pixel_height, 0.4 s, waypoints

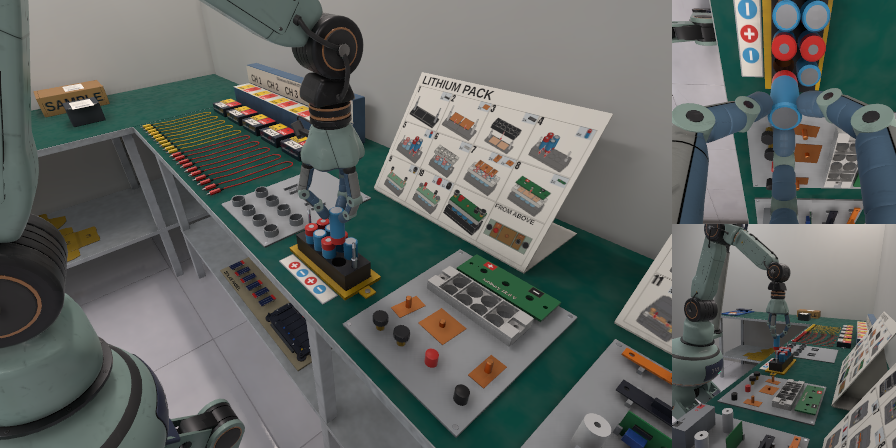R -18 340 534, 0 100 0, 99 0 15, 21, tips 0 -18 146, 17 10 146, -16 9 147. Base. Camera 490, -3 57 82, 100 5 0

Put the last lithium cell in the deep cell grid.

R335215138499500499485t500505497i493497497m508495497 B500500500
